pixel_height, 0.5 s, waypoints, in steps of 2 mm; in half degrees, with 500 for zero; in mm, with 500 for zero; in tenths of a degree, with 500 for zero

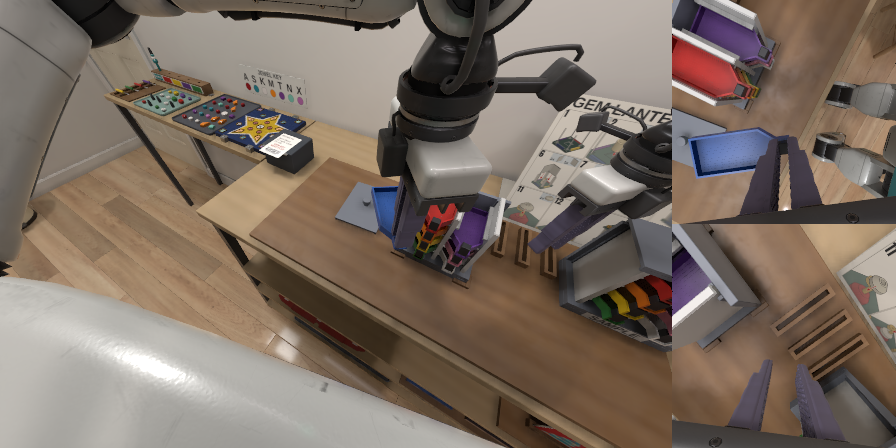R 398 351 237, 0 100 0, 97 0 24, 30. L 97 263 193, 7 100 1, 6 1 -100, 11. Base. Camera 1261, 0 78 63, 100 0 0

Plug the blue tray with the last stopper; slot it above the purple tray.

R546242455500500500500 L455281499500581500489 B500500500
